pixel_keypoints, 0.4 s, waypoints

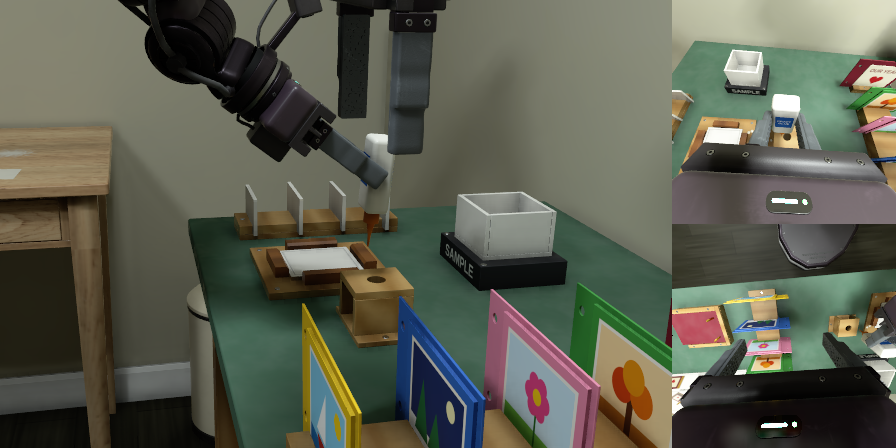R 27 -73 548, -3 95 31, -25 -31 92, 110. L 30 -54 790, 76 54 37, 23 31 -92, 33. Base. Camera 355, 3 -95 -31

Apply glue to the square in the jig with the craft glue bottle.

R547101502571368502514315501 L428353505537459494528439490 B500500500
